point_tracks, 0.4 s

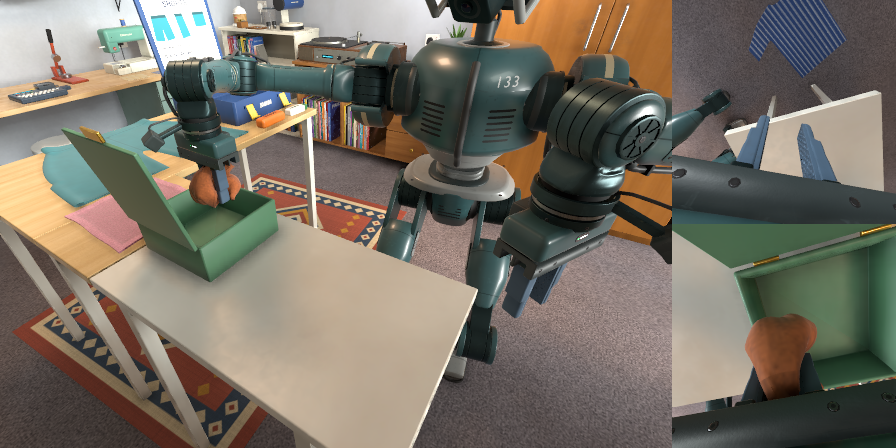R -230 -58 680, 2 82 57, -83 -30 46, 21. L 224 87 410, 2 82 58, -89 28 -37, 33. Base. Camera 482, -1 -82 -58
0: (202.3, 133.4, 0.611)
1: (224.1, 195.8, 0.670)
2: (209.8, 190.2, 0.689)
10: (562.5, 211.6, 0.341)
11: (509.6, 305.2, 0.400)
12: (540.8, 289.1, 0.420)
base: (0.000, 0.000, 0.000)

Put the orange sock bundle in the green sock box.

0: (184.7, 126.5, 0.645)
1: (206.1, 186.0, 0.707)
2: (194.4, 181.6, 0.723)
10: (562.4, 211.4, 0.341)
11: (509.6, 305.1, 0.400)
12: (540.7, 289.0, 0.420)
